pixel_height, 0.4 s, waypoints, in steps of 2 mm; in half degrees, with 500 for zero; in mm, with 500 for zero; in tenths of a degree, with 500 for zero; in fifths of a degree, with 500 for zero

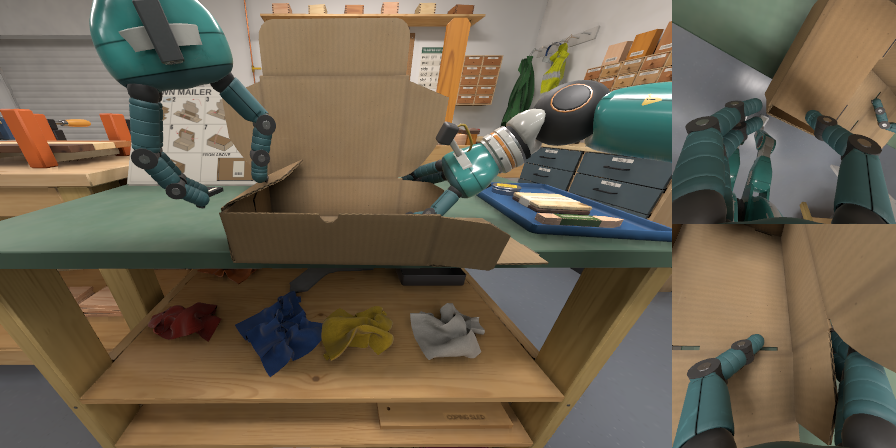R 114 134 373, -73 62 28, 6 -35 94, 46, tips 0 -31 145, 12 32 147, -12 32 147. L -117 54 242, 14 97 20, 87 -22 45, 47, tips 0 33 145, 12 -32 147, -12 -32 147. Base. Head 0 24. Camera 1012, 0 41 91, 100 0 0

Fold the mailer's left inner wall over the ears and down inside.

R398215431501500498508t500487502i500494499m500499500 L227205465490481494502t500501500i500500500m500500500 B500500500 E500499
